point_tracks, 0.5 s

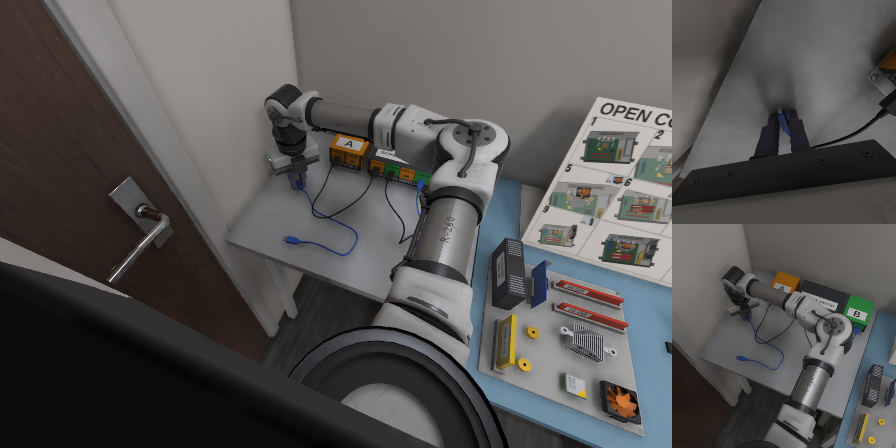R -99 -106 766, 1 58 82, 89 -37 25, 15. Camera 572, 0 -58 -81
0: (291.4, 146.3, 0.667)
1: (291.1, 184.7, 0.761)
2: (303.4, 180.3, 0.770)

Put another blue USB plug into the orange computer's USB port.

0: (290.6, 140.2, 0.655)
1: (289.9, 180.4, 0.748)
2: (303.2, 175.6, 0.758)
